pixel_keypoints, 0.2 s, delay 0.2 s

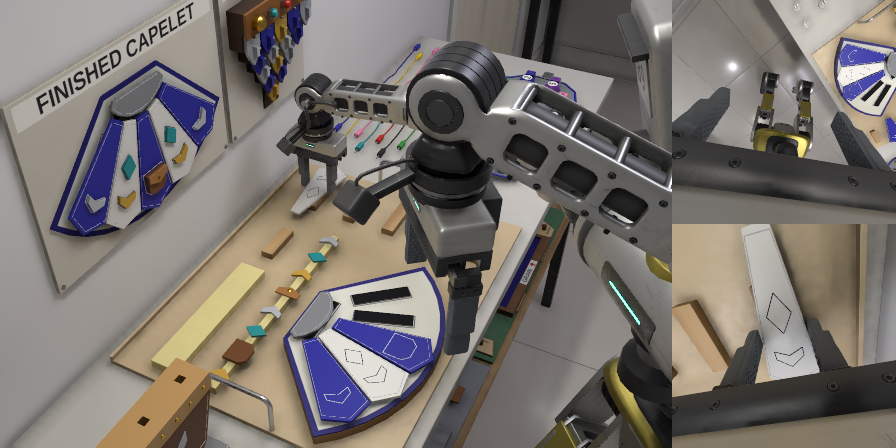R -36 -83 1598, 2 77 63, -87 -29 38, 50. L 91 63 717, 0 78 63, -21 -61 76, 110. Base. Camera 1800, 0 -78 -63

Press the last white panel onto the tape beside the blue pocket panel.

R483357476498441476473426478
